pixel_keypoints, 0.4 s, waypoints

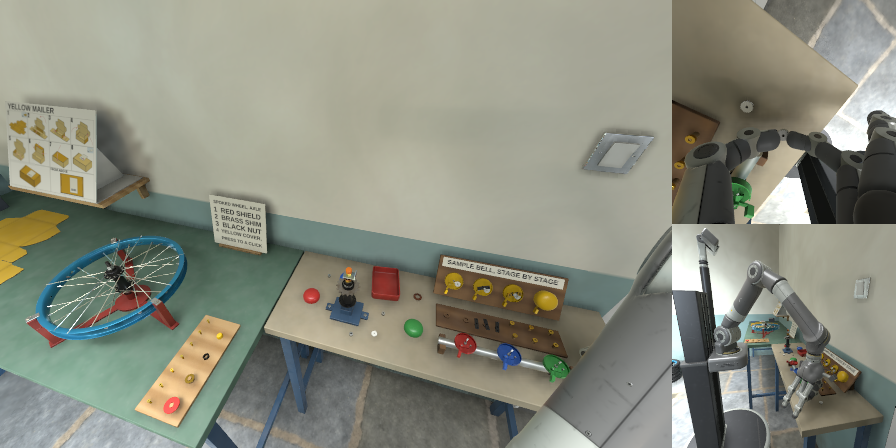R 638 393 635, 2 83 55, 23 54 -81, 7, tips 0 -17 158, 30 112 167, 0 13 160, -30 111 167. Base. Camera 735, 0 -78 -62

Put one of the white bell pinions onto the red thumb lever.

R773674472740713472747725479t500504498i500491505m500495497r500489507 B500500501
